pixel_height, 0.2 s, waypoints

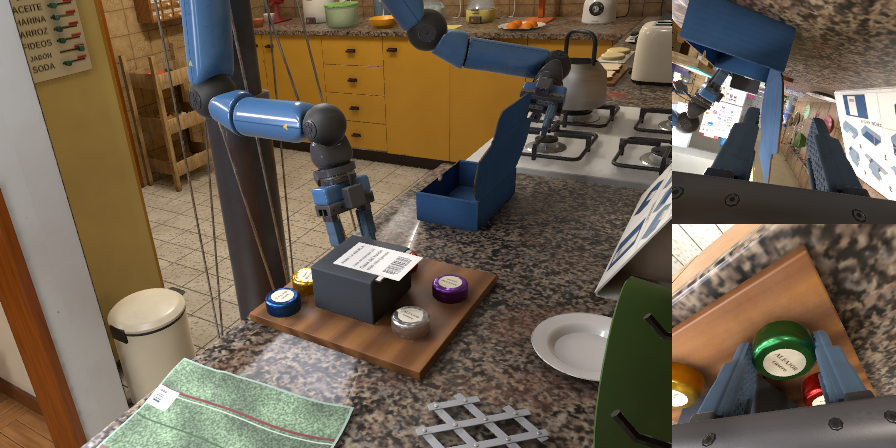R -4 506 956, 17 95 -25, 82 0 58, 53. L 403 414 1302, -45 39 -80, 89 12 -44, 44. Base. Camera 542, -3 43 90, 100 8 0

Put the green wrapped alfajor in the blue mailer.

R355228073500499500499 L531125127 B500500500
